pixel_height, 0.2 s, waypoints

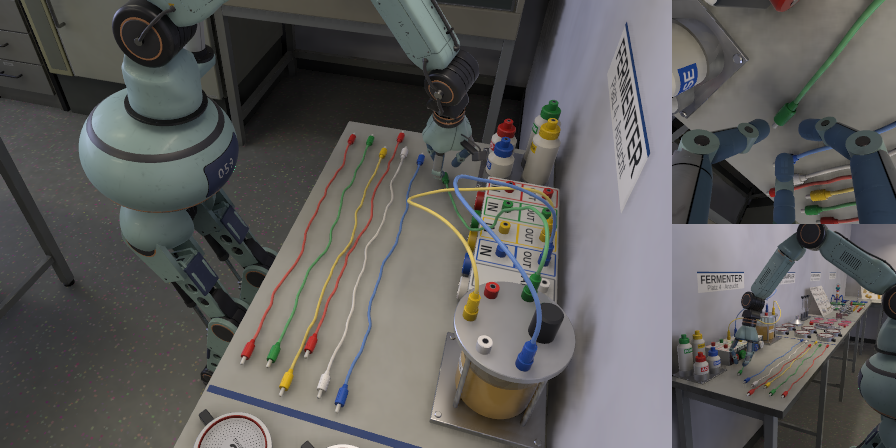R 226 703 923, 11 95 28, -99 14 -6, 31, tips 0 -23 147, 20 12 147, -20 12 146. Base. Camera 756, -1 69 72, 100 1 0

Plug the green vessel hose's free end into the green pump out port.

R442169034500500500501i501500500m499500500 B500500500
